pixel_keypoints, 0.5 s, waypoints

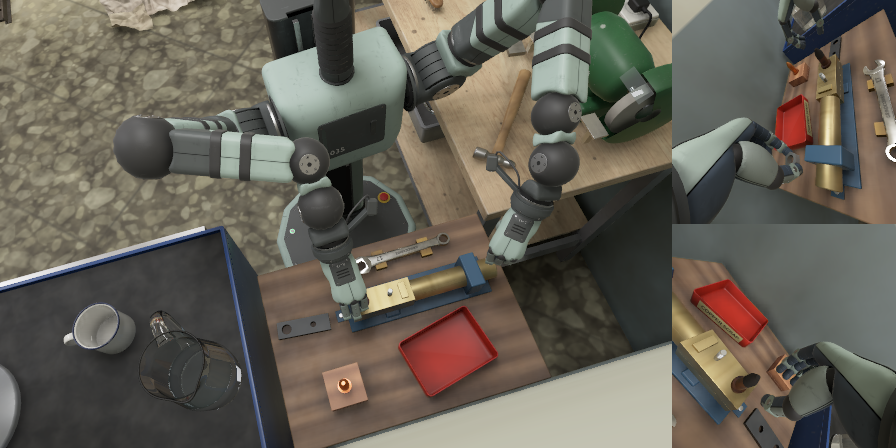R 30 125 822, 5 42 91, 34 85 -41, 33, tips 13 18 104, 18 62 105, 3 64 105, -10 63 102. L 283 53 834, 6 40 91, 47 -82 33, 5, tips 13 -27 104, 13 -52 105, 6 -38 52, -8 -36 47. Base. Camera 937, -6 -41 -91

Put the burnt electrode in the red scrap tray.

R527568511522582508531619511t500499500i500499500m500498500r500500500 L674503500657536499653549501t501490497i502512496m500500500r500500500 B500500500
